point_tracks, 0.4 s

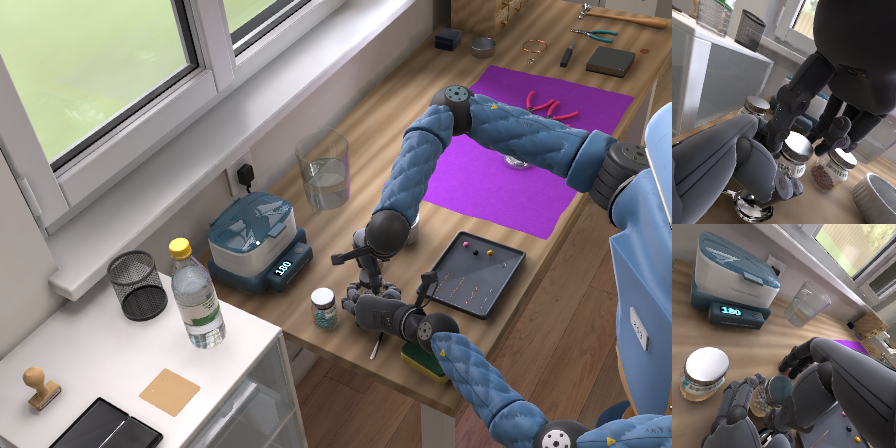R 66 94 1421, 10 74 66, -20 -64 74, 57, tips 17 10 124, 27 83 125, 6 84 124, -13 40 67. L 70 129 1454, 1 -27 96, 99 -9 -4, 42, tips 19 -17 124, 26 -74 125, 6 -76 124, -14 -43 56. Camera 1847, -10 -74 -66
0: (365.2, 225.6, 1.342)
1: (374.4, 286.4, 1.392)
2: (365.0, 258.6, 1.450)
3: (0.017, 0.010, 0.124)
4: (0.027, 0.083, 0.125)
5: (0.006, 0.084, 0.124)
6: (-0.013, 0.040, 0.067)
10: (373.5, 312.6, 1.338)
11: (386.8, 287.5, 1.453)
12: (355.3, 290.4, 1.455)
13: (0.019, -0.017, 0.124)
14: (0.026, -0.074, 0.125)
15: (0.006, -0.076, 0.124)
16: (-0.014, -0.043, 0.056)

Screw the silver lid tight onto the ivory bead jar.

0: (365.2, 225.8, 1.341)
1: (387.0, 279.8, 1.402)
2: (353.2, 265.2, 1.440)
5: (0.006, 0.083, 0.124)
10: (373.7, 312.6, 1.339)
11: (383.0, 287.9, 1.453)
12: (359.1, 290.1, 1.455)
13: (0.026, -0.072, 0.097)
14: (0.024, -0.044, 0.115)
15: (0.006, -0.046, 0.112)
16: (-0.013, -0.043, 0.056)
